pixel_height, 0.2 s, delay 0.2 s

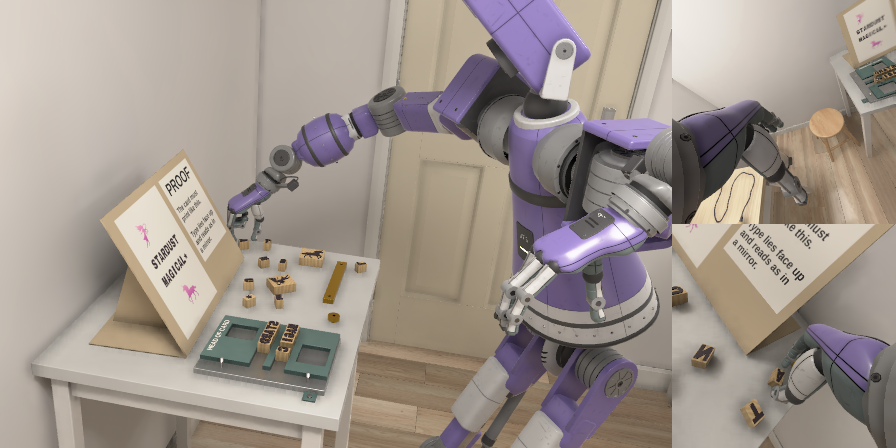R -177 715 1503, 0 100 0, -95 0 -32, 21, tips 15 22 125, 15 72 126, 6 44 74, -10 40 66. L 281 384 658, 0 100 0, 99 0 15, 96, tips 15 12 123, 21 -106 124, 4 -106 125, -13 -107 122. Base. Camera 747, 3 40 91, 100 -8 0

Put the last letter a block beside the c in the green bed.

R243238025500500500486t501510500i501489499m500500500r500500500 L551312363i500500500m500500500
